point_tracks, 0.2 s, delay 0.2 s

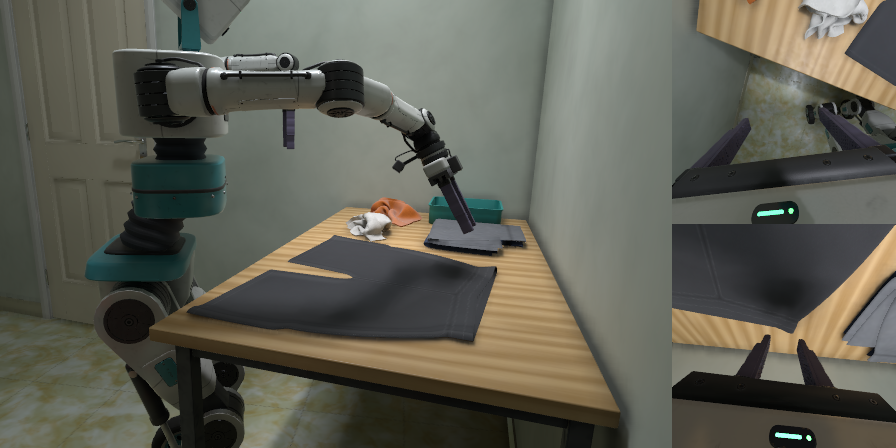R 306 2 1034, 45 90 0, 37 -19 91, 50. L -160 -268 1504, -2 98 22, 19 22 -96, 128. Base. Camera 1120, 2 -98 -22
0: (444.1, 177.6, 1.033)
1: (465.5, 226.9, 1.002)
2: (468.6, 221.2, 1.065)
10: (287.4, 106.7, 1.478)
11: (289.8, 144.6, 1.434)
12: (285.7, 142.4, 1.575)
base: (0.000, 0.000, 0.000)

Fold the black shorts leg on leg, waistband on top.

0: (455.2, 201.1, 1.034)
1: (478.6, 250.3, 0.999)
2: (482.4, 243.0, 1.061)
